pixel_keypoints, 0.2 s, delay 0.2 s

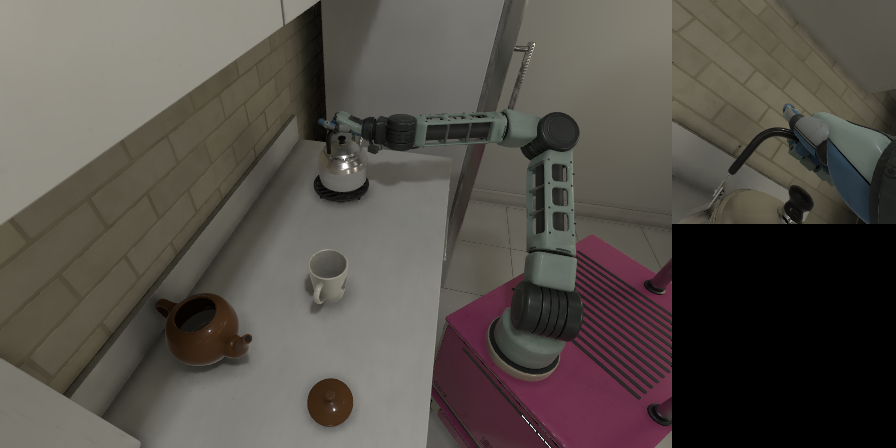R -31 -255 1025, -74 34 58, -59 -74 -32, 0, tips 46 84 65, 19 34 48, 5 34 44, -10 32 40, -24 30 41. Camera 700, -3 -73 -68

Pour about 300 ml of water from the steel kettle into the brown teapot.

R521338508491375505486367505t500500500i500501499m500501500r500501499l500501500
